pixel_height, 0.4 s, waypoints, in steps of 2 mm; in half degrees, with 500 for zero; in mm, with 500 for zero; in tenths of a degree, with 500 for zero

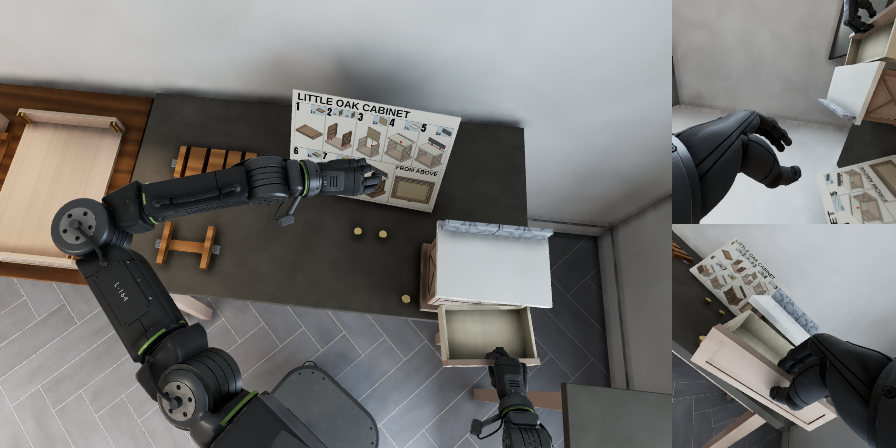R 345 1014 42, 3 94 34, 8 -34 94, 11, tips 11 24 104, 19 47 106, 5 49 106, -9 36 47, -18 35 43. L 57 774 366, 47 71 53, -88 35 31, 28, tips 13 -19 104, 20 -59 105, 5 -60 106, -8 -34 55, -18 -33 50. Base. Camera 2087, 1 94 33, 100 -1 0

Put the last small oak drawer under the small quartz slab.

R494350536500510500489t504514496i500493498m500493497r500500500l501500501 L362177656t500501500m500499500r500499500l501500499 B500500500
